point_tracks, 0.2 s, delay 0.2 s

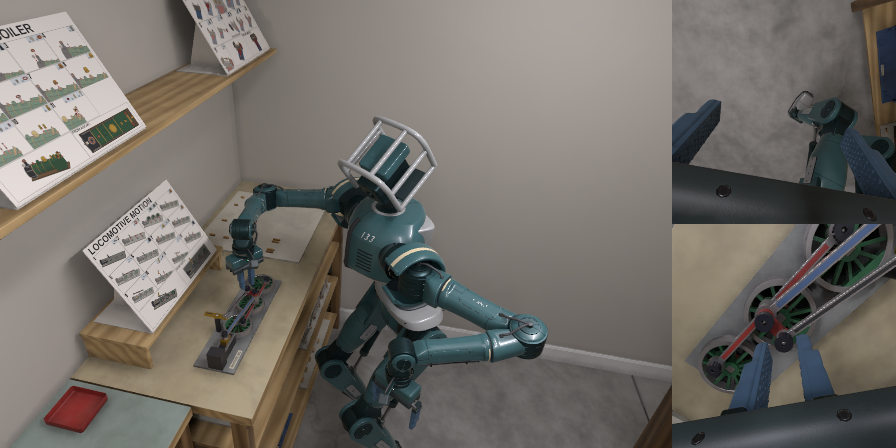R -289 191 1542, -3 84 54, -73 35 -59, 24. L 152 484 1245, -2 84 54, -72 -39 58, 110. Base. Camera 1107, 2 -84 -54
0: (243.1, 252.1, 1.477)
1: (251.5, 279.2, 1.555)
2: (240.0, 285.0, 1.529)
10: (397.3, 377.6, 1.180)
11: (373.9, 393.4, 1.282)
12: (413.2, 424.0, 1.207)
base: (0.000, 0.000, 0.000)

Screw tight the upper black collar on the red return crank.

0: (253.0, 233.3, 1.472)
1: (260.9, 261.4, 1.550)
2: (249.6, 266.9, 1.524)
10: (397.4, 377.6, 1.180)
11: (374.0, 393.5, 1.282)
12: (413.3, 424.0, 1.207)
